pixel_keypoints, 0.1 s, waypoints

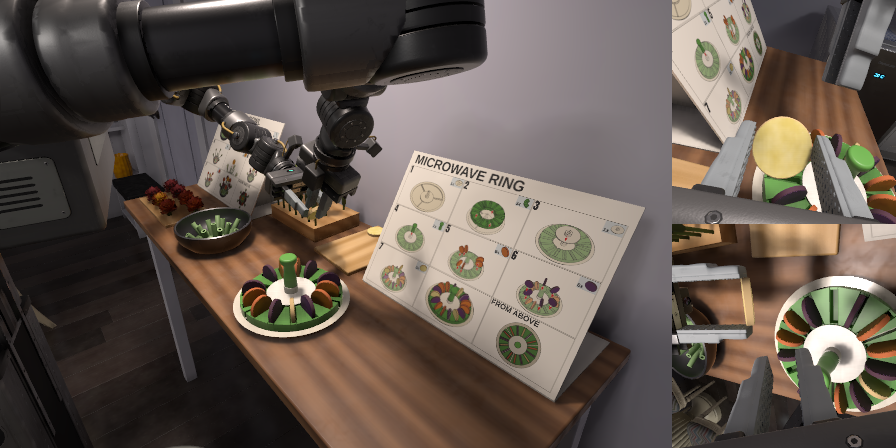R -38 -33 772, -24 63 74, 66 66 -35, 20. L -46 -35 860, 57 61 -55, -80 25 -55, 46. Base. Camera 497, -4 -90 -43

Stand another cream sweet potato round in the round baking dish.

R495416550473464551482486551 L445438483461483472485472466 B500500500
